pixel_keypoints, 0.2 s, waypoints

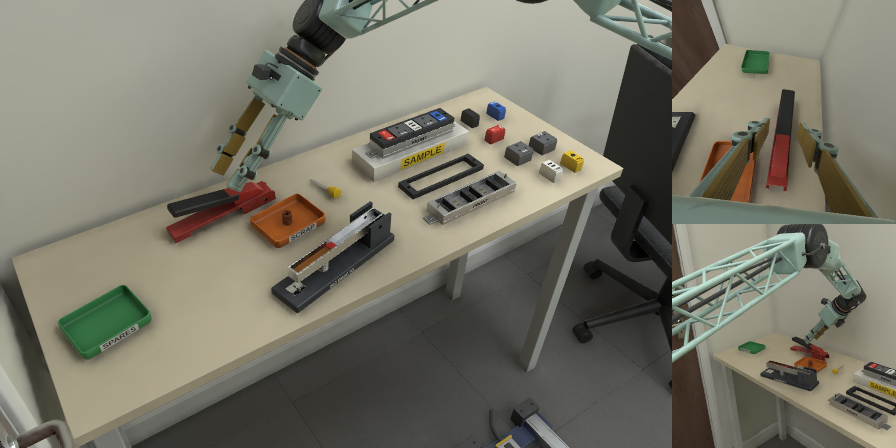R -213 -108 1235, -55 81 19, -58 -53 61, 58. Base. Camera 842, 0 -75 -66

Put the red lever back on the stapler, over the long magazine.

R423354505 B500500500
